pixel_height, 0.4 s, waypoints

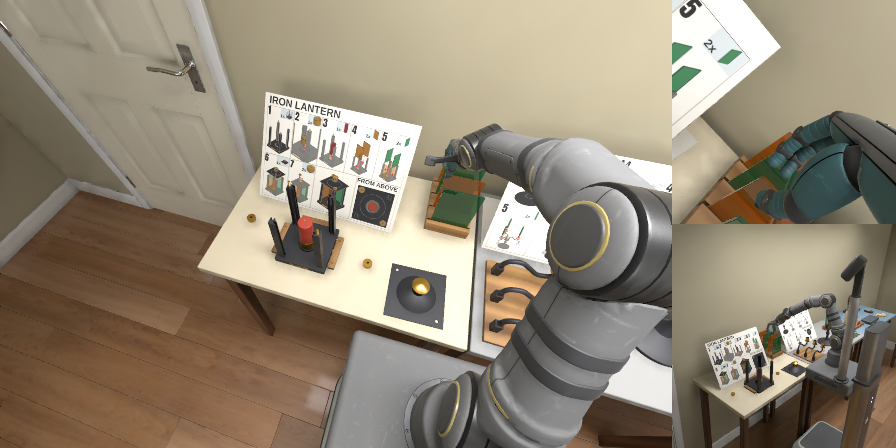R 268 534 516, 2 100 9, 24 -9 97, 21, tips 13 23 105, 20 56 105, 5 57 105. Base. Head 16 56. Camera 748, 0 83 56, 100 0 0

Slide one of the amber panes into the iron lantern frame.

R470170193502507499500t500500500i500501500m500500500 B500500500 E500500
